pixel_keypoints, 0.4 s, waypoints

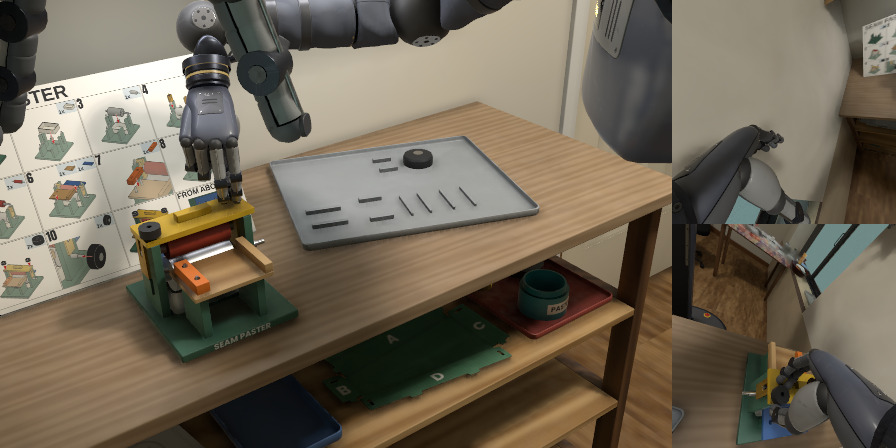R -147 -51 1075, 4 87 48, 12 48 -87, 29, tips 15 25 124, 24 69 126, 7 68 125, -10 40 66, -21 39 59. L -78 -44 303, 4 87 48, 99 2 -12, 96, tips 15 12 123, 21 -106 124, 4 -106 125, -13 -107 122, -28 -104 102. Base. Camera 619, -4 -87 -48

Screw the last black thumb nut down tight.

R384320499391433497395453502t500500500i500500500r500500500l501500499 L239051499 B500500500
